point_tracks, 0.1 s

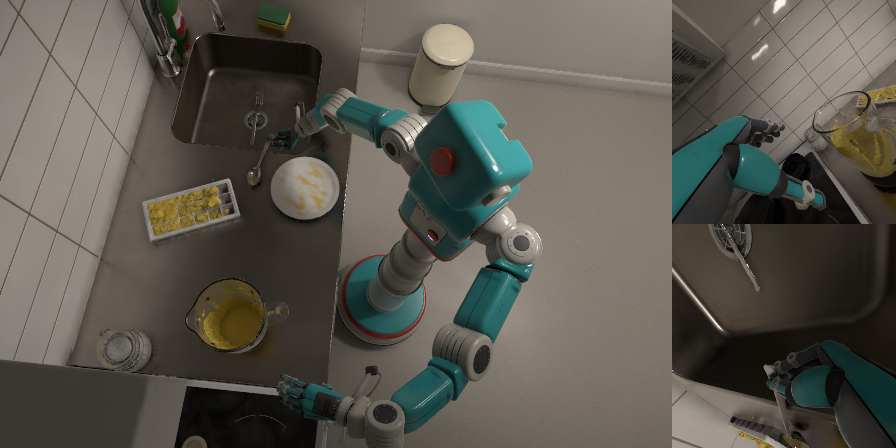R -193 -247 1323, -98 15 -15, -7 46 88, 0, tips 9 27 82, 16 34 83, 3 34 82, -7 26 39, -14 26 35. L -55 272 772, -44 -2 90, 86 29 43, 63, tips 10 8 81, 14 -69 82, 3 -70 83, -8 -70 80, -19 -69 68. Camera 1153, 5 -35 -94
0: (309.6, 133.8, 1.341)
1: (269.0, 136.4, 1.314)
2: (269.4, 140.7, 1.332)
3: (0.009, 0.027, 0.082)
4: (0.016, 0.034, 0.083)
5: (0.003, 0.034, 0.082)
6: (-0.007, 0.026, 0.039)
7: (-0.014, 0.026, 0.035)
10: (333.7, 408.9, 0.665)
11: (323.9, 385.2, 0.790)
12: (280.6, 378.4, 0.754)
13: (0.010, 0.008, 0.081)
14: (0.014, -0.069, 0.082)
15: (0.003, -0.070, 0.083)
16: (-0.008, -0.070, 0.080)
17: (-0.019, -0.069, 0.068)

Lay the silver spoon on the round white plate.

0: (309.6, 133.8, 1.341)
1: (269.0, 136.4, 1.314)
2: (269.5, 140.7, 1.332)
3: (0.014, 0.052, 0.067)
4: (0.012, 0.020, 0.076)
5: (0.003, 0.023, 0.076)
6: (-0.007, 0.026, 0.038)
7: (-0.013, 0.026, 0.035)
10: (333.5, 408.8, 0.665)
11: (323.8, 385.1, 0.790)
12: (280.5, 378.4, 0.754)
